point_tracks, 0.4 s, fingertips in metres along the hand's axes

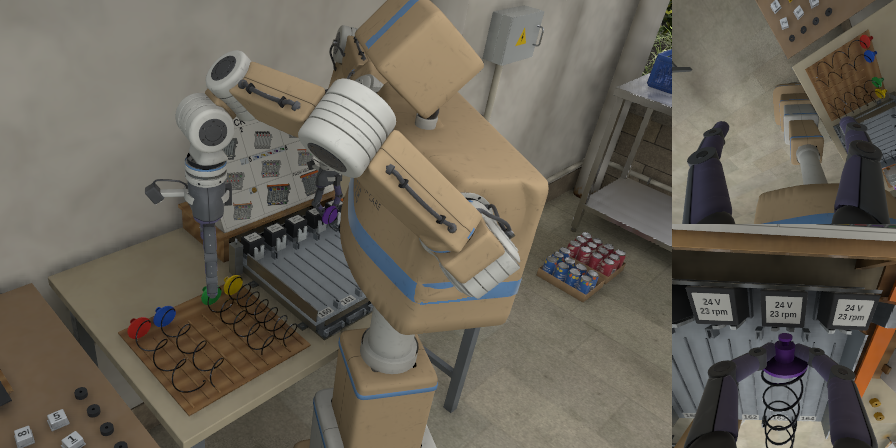R -26 -38 1857, -6 85 52, 73 -32 60, 16, tips 0 -16 145, 0 17 146. L -202 56 993, -9 83 55, -23 -55 80, 126, tips 0 75 146, 0 -74 147. Base. Camera 1105, 9 -83 -55
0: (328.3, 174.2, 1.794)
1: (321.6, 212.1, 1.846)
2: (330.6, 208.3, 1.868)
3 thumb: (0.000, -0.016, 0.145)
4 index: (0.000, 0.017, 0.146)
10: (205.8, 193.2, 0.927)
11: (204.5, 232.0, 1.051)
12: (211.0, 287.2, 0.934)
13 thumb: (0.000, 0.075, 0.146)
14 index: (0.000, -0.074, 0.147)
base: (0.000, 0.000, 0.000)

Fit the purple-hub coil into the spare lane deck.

0: (327.1, 174.9, 1.795)
1: (322.8, 212.2, 1.851)
2: (328.2, 209.9, 1.864)
3 thumb: (0.000, 0.018, 0.124)
4 index: (0.000, -0.031, 0.111)
10: (205.8, 193.3, 0.927)
11: (204.6, 232.2, 1.051)
12: (211.1, 287.3, 0.934)
